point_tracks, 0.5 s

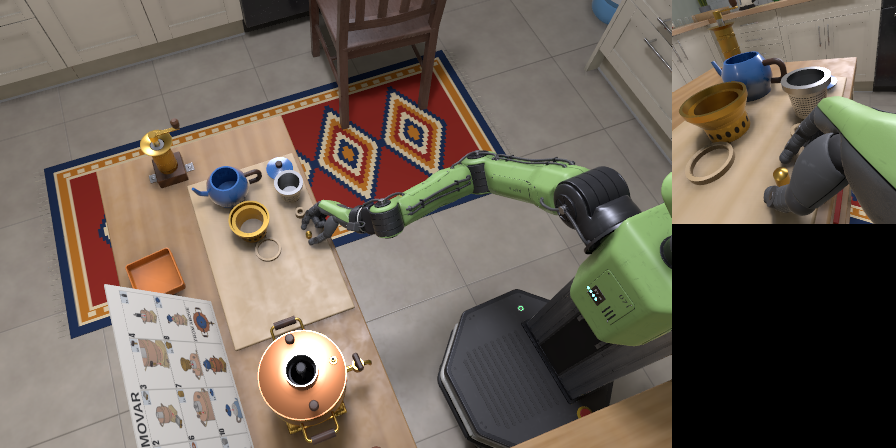R -65 23 1361, -63 60 49, -44 -80 41, 16, tips 16 25 125, 16 70 125, 7 44 74, -10 40 66. Camera 1249, -1 -45 -89
0: (339.3, 201.8, 1.302)
1: (311.6, 238.2, 1.354)
2: (305.3, 226.2, 1.369)
3: (0.016, 0.025, 0.125)
4: (0.016, 0.070, 0.125)
5: (0.007, 0.044, 0.074)
6: (-0.010, 0.040, 0.066)

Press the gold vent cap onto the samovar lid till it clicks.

0: (339.1, 201.7, 1.303)
1: (310.4, 236.0, 1.358)
2: (306.2, 228.0, 1.368)
3: (0.016, 0.034, 0.125)
4: (0.016, 0.062, 0.126)
